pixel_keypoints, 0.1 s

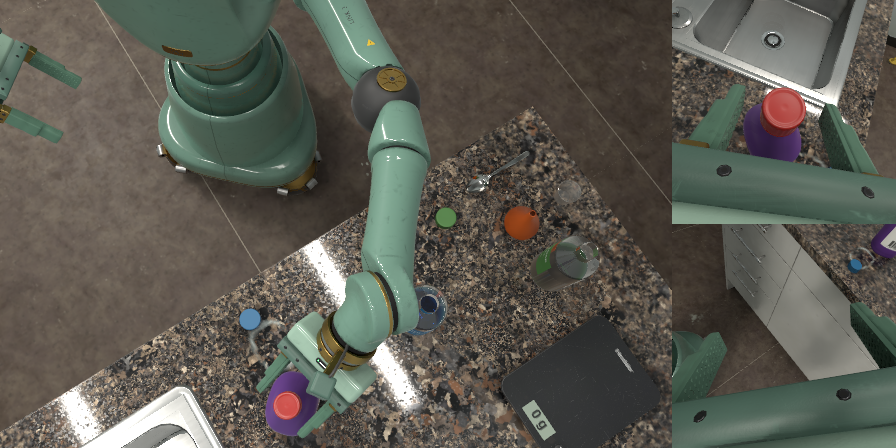R -408 -176 978, 75 40 53, 2 78 -62, 110. L -62 230 836, -54 68 49, -70 -69 19, 66. Camera 1125, 0 -24 -97

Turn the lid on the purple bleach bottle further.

R147260500 L489672503423738498478798501
